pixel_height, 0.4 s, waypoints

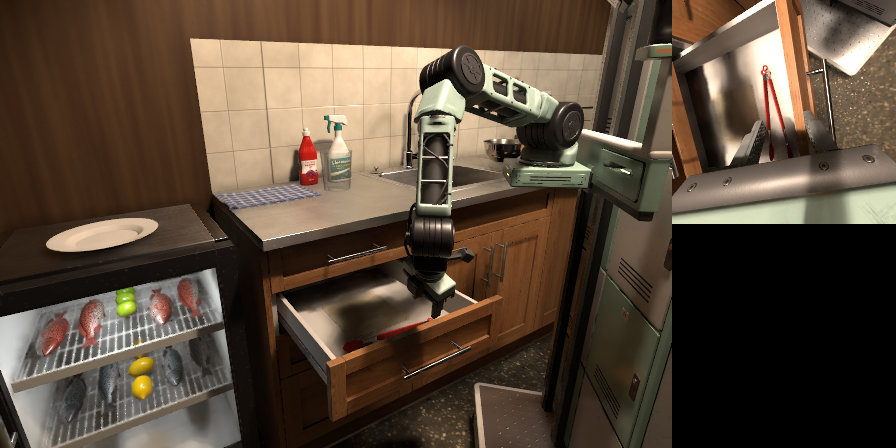R 192 450 749, 10 89 44, 50 34 -80, 54. Camera 617, -1 32 95, 100 3 0

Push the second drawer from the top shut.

R433309164503498507460
